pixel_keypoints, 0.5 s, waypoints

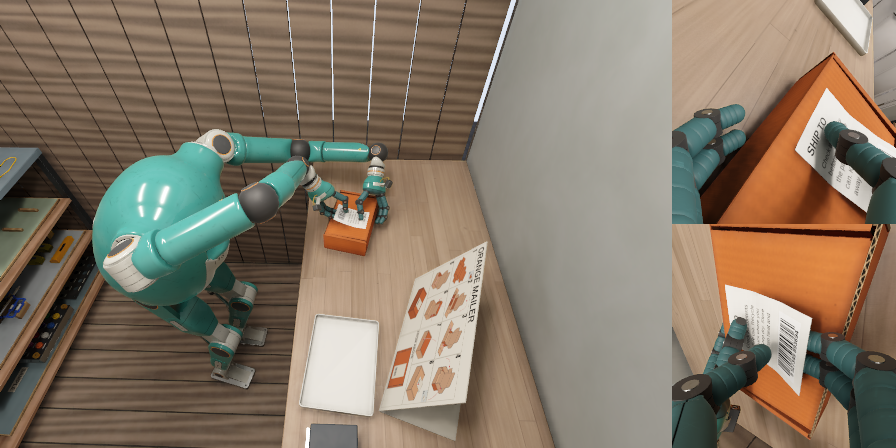R 15 -43 1273, 57 55 62, -82 30 48, 20, tips 0 -19 145, 12 18 147, -12 19 147. L 122 -21 1302, -11 99 -8, -83 -14 -55, 65, tips 0 42 145, 12 -39 147, -12 -40 147. Base. Camera 1030, -1 -66 -75

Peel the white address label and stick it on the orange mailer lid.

R494448487510481505499483499t500500500i500501500m500499500 L537442503526490506541493500t500494500i500500500m500500500 B500500500
